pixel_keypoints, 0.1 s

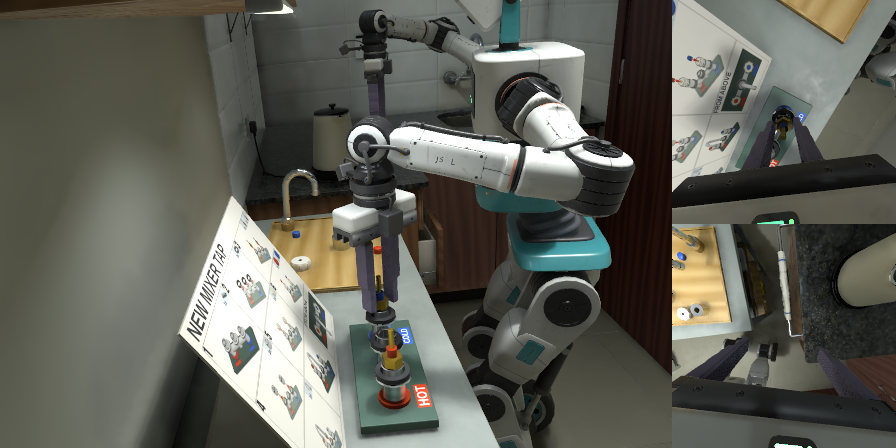R 122 -305 1523, 9 92 37, 20 -38 90, 128. L 71 119 850, 8 92 37, 79 -29 54, 35. Base. Camera 1367, -9 -92 -37

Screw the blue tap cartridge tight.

R539277500 L539507500549597509537621491 B500500500
